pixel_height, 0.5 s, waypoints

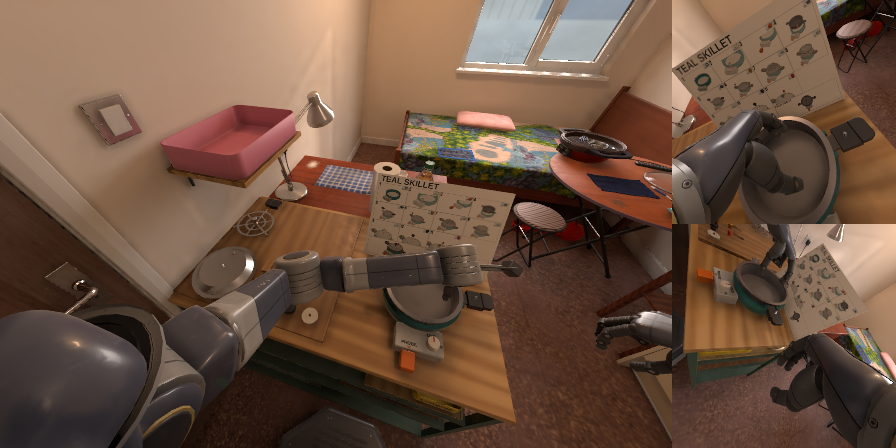R 566 495 142, 0 100 0, -54 0 84, 34, tips 15 22 124, 24 71 125, 6 71 125, -10 40 66, -21 39 60. L 288 532 329, 18 98 -7, -19 -3 -98, 75, tips 15 -1 125, 24 -92 126, 6 -91 125, -10 -41 63, -22 -40 57. Base. Camera 675, 0 69 72, 100 0 0

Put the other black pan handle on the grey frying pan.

R621352180t500499500i500500500m500500500r500500500l500500500 L372263178502486509499t500500500i500500500m500500500r500500503l501501503 B500500500
